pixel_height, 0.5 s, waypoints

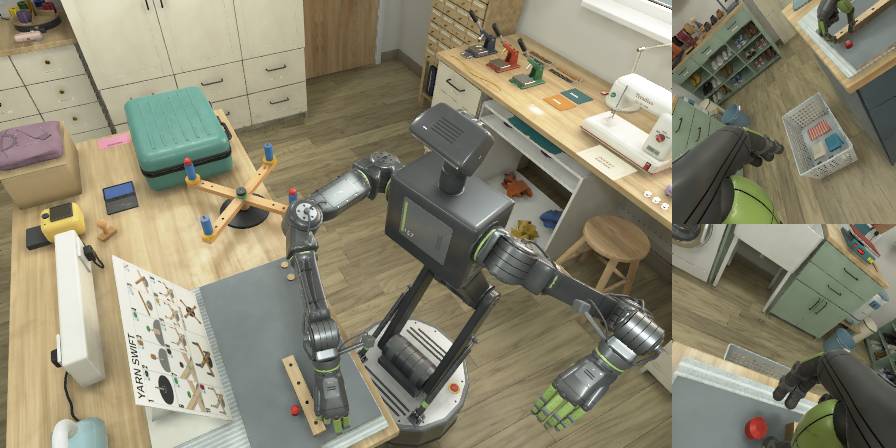R 7 1091 415, 1 100 1, 17 0 -98, 34, tips 15 22 124, 24 72 125, 6 71 125, -10 40 66, -22 38 59. L 471 944 393, 1 100 0, 86 0 52, 96, tips 15 12 123, 21 -106 124, 4 -106 125, -13 -107 122, -28 -104 102. Base. Camera 1150, 0 72 69, 100 0 0

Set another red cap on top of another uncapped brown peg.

R338412059500500500501t500500500m500500500r500500500l500500500 L556397205500500500500 B500500500
